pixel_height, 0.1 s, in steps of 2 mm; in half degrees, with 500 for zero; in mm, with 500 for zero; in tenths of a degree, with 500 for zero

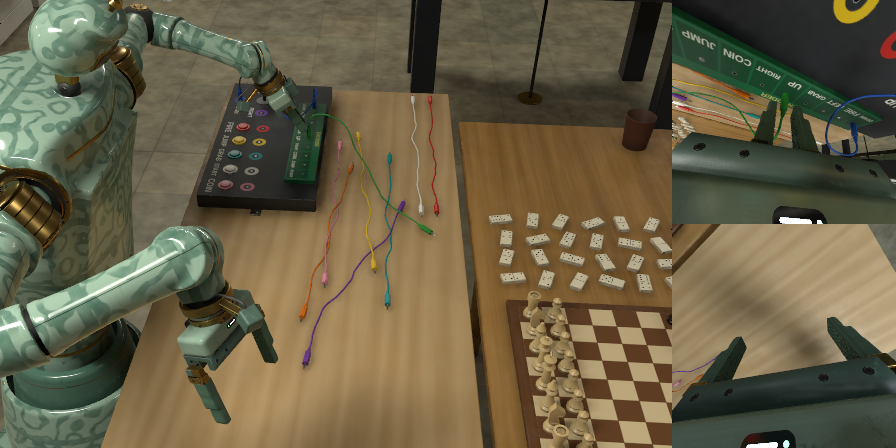R -116 837 744, 31 94 -15, -47 1 -89, 110. L -78 986 1702, 50 86 11, -21 1 98, 20. Base. Camera 1840, 0 60 80, 100 -1 0

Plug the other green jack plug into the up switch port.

R245383501 L299110446497487510540 B500500500
